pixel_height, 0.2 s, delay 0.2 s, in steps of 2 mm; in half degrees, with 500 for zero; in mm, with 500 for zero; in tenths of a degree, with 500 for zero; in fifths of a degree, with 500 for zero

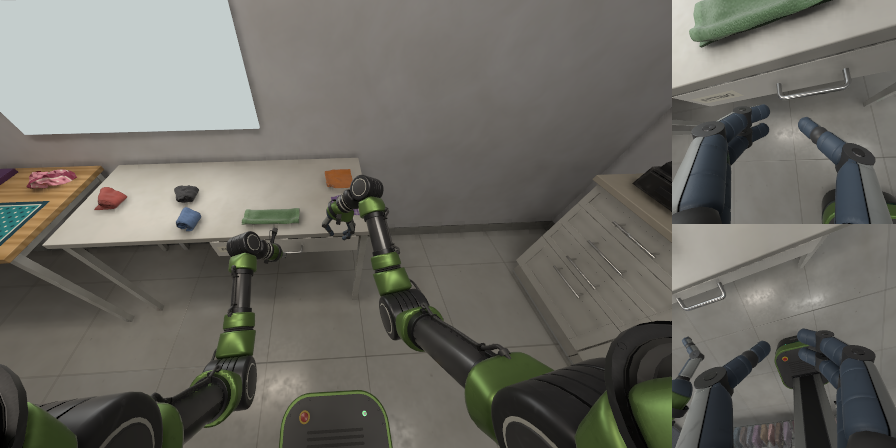R 9 658 530, -5 100 1, 99 5 -15, 30, tips 0 -24 146, 12 23 147, -12 23 147. L -256 768 528, -21 80 57, 94 33 -12, 31, tips 0 25 146, 12 -24 147, -12 -24 147. Base. Head -3 49. Camera 1600, 0 75 66, 100 0 0

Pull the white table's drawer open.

R337232471500500500501t500500500i500501500m500500500 L272250405507523524501t500500500i500500500m500500500 B500500500 E499501
